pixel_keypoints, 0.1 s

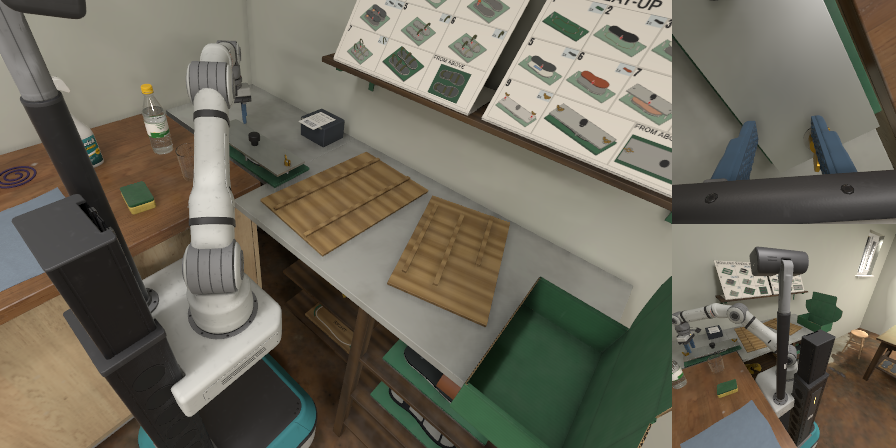R -346 -358 1288, -7 72 69, -93 20 -31, 47. Base. Camera 711, 8 -73 -68

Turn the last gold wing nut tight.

R389292505404340507382345502
